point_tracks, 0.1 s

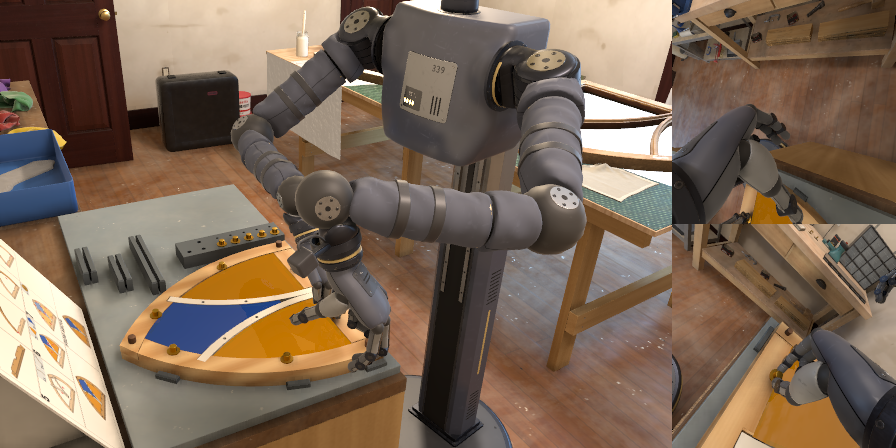R -4 158 1167, -2 89 45, 56 38 -74, 1, tips 16 35 124, 16 58 125, 7 44 66, -10 42 59, -21 41 53. L 4 174 860, -36 77 53, -88 -46 8, 84, tips 3 26 116, 21 -73 126, 2 -74 126, -10 -40 67, -22 -39 60. Base. Camera 761, 3 -88 -47
0: (334.0, 251.8, 1.113)
1: (329.8, 305.4, 1.175)
2: (336.2, 310.9, 1.159)
3: (0.016, 0.035, 0.124)
4: (0.016, 0.058, 0.125)
5: (0.007, 0.044, 0.066)
6: (-0.010, 0.042, 0.059)
7: (-0.021, 0.041, 0.053)
10: (372.0, 287.9, 0.796)
11: (304.6, 332.4, 0.864)
12: (371.8, 368.8, 0.856)
13: (0.003, 0.026, 0.116)
14: (0.021, -0.073, 0.126)
15: (0.002, -0.074, 0.126)
16: (-0.010, -0.040, 0.067)
17: (-0.022, -0.039, 0.060)
base: (0.000, 0.000, 0.000)

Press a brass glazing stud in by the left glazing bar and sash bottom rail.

0: (333.9, 251.9, 1.112)
1: (329.9, 305.7, 1.174)
2: (335.8, 310.9, 1.159)
3: (0.016, 0.038, 0.123)
4: (0.017, 0.054, 0.124)
10: (372.0, 287.7, 0.796)
11: (304.8, 332.4, 0.864)
12: (371.6, 368.6, 0.856)
13: (0.003, 0.025, 0.115)
16: (-0.010, -0.041, 0.066)
17: (-0.021, -0.039, 0.059)
